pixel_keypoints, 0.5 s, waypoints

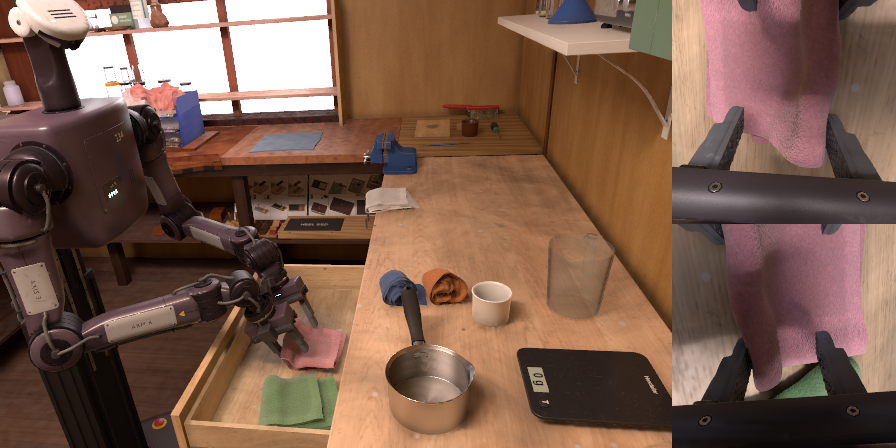R -100 297 1168, 50 75 43, 87 -39 -32, 50. L -87 258 1250, 45 87 19, -87 38 32, 63. Base. Camera 1514, -7 -91 -42

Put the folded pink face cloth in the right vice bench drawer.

R421633500432693504465678499 L436589501442658502473643501 B500500500
